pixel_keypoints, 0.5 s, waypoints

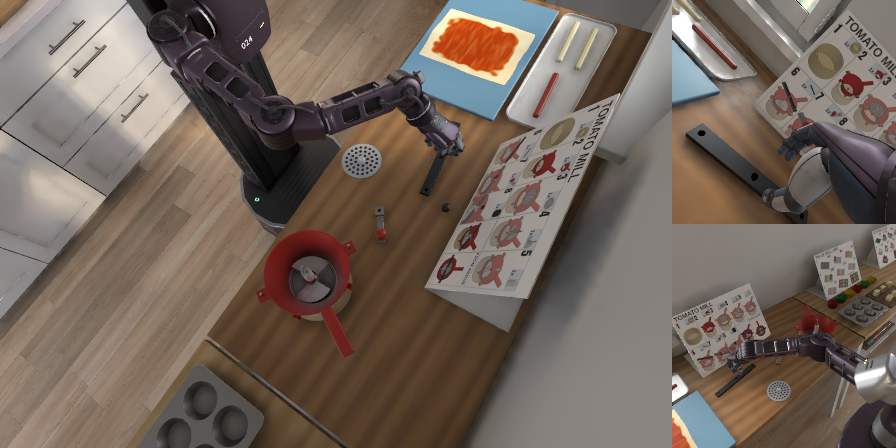R 252 -185 925, 15 37 92, 88 36 -29, 44, tips 12 11 104, 20 67 105, 5 68 105, -8 34 56, -18 33 50. Base. Camera 883, -14 -37 -92

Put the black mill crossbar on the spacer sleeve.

R609345534593385528615395532t500507500i499497500m500497500r500500499l500500499 B500500500
